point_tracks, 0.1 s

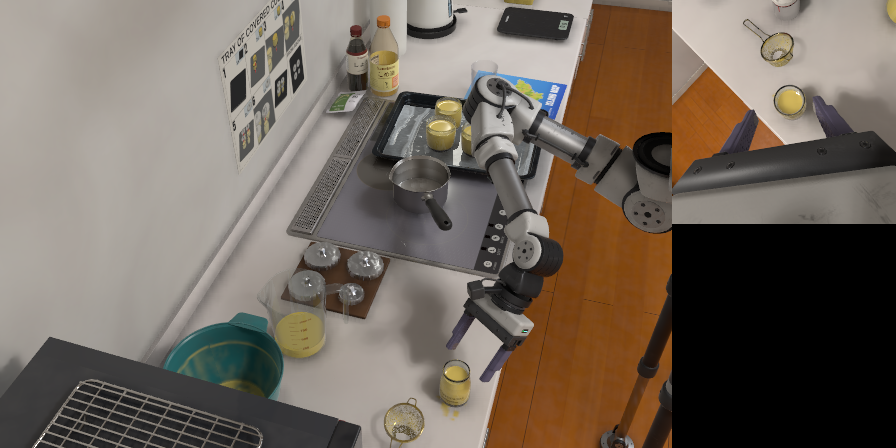R 237 239 1338, -46 84 30, -57 -54 62, 77. Base. Camera 1196, -6 -74 -67
0: (504.5, 303.5, 1.302)
1: (488.0, 376.1, 1.308)
2: (450.7, 340.4, 1.369)
base: (0.000, 0.000, 0.000)

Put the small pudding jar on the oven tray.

0: (493.3, 312.5, 1.314)
1: (477.3, 384.6, 1.320)
2: (440.8, 349.0, 1.381)
